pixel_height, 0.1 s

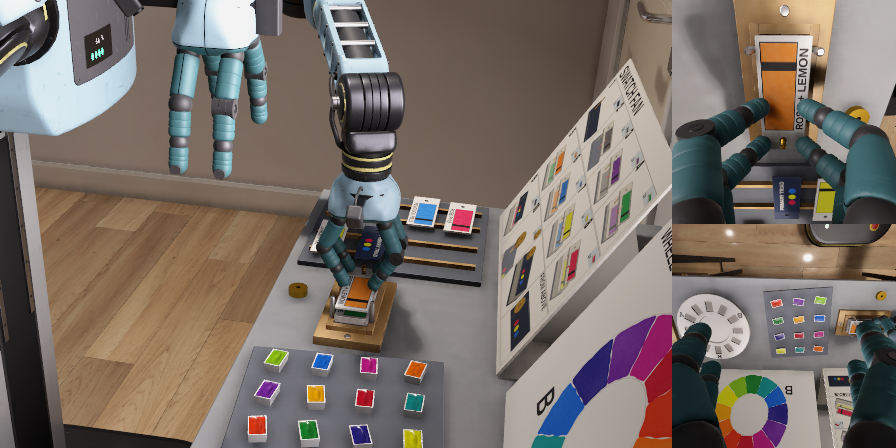R -92 291 768, 0 100 0, 16 0 99, 112, tips 19 -66 131, 19 66 131, -19 66 131, -19 -66 131. L 49 558 1003, 0 100 0, -98 0 19, 21, tips 19 18 130, 19 -19 131, -19 -19 131, -19 18 131. Base. Camera 611, 1 44 90, 100 -3 0

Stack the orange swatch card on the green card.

R221132320 L360275047500500502485t500480491i500530485m500530485r500471485 B500500500
